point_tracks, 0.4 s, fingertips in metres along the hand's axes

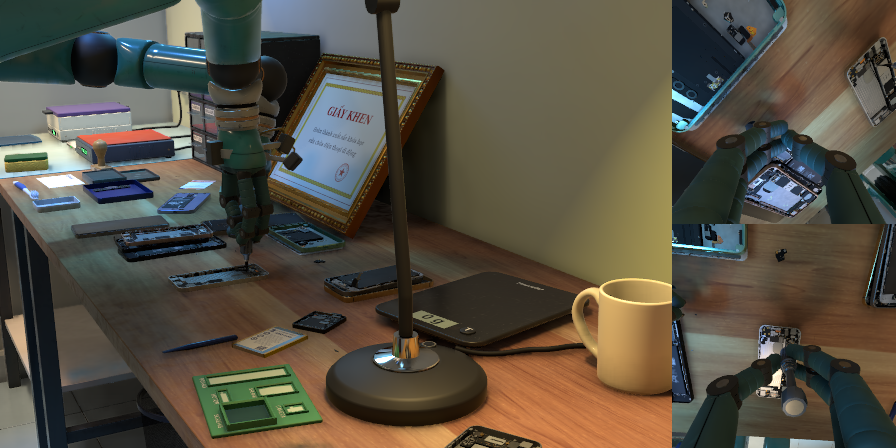R -127 11 1290, 4 97 25, 56 19 -80, 4, tips 0 -10 145, 12 10 146, -12 12 145. L -152 6 1442, -17 98 1, -34 -5 -94, 0, tips 0 6 145, 12 -4 146, -12 -3 146. Base. Camera 391, -2 -97 -25
0: (238.2, 146.0, 1.260)
1: (239.5, 229.5, 1.300)
2: (247.8, 232.8, 1.281)
3 thumb: (0.000, -0.010, 0.145)
4 index: (0.012, 0.010, 0.146)
5 middle: (-0.012, 0.012, 0.145)
10: (250.3, 151.0, 1.440)
11: (234.2, 226.7, 1.432)
12: (239.9, 227.3, 1.451)
13 thumb: (0.000, 0.006, 0.145)
14 index: (0.012, -0.004, 0.146)
15 middle: (-0.012, -0.003, 0.146)
base: (0.000, 0.000, 0.000)

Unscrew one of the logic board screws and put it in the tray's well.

0: (237.9, 143.4, 1.258)
1: (239.9, 227.4, 1.297)
2: (246.9, 230.2, 1.281)
3 thumb: (0.000, 0.003, 0.139)
4 index: (0.012, 0.003, 0.143)
5 middle: (-0.012, -0.002, 0.140)
10: (250.5, 151.0, 1.440)
11: (234.4, 226.8, 1.432)
12: (240.1, 227.4, 1.451)
13 thumb: (0.000, 0.004, 0.144)
14 index: (0.012, -0.002, 0.145)
15 middle: (-0.012, -0.002, 0.146)
